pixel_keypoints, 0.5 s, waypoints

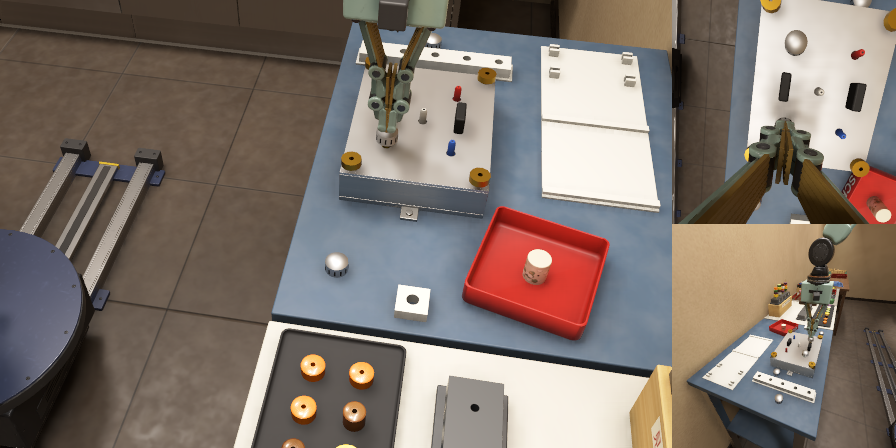R 71 -148 1043, -1 67 74, 99 13 -11, 0. Camera 782, 1 -67 -74

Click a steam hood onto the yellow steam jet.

R556236511544345510558348510
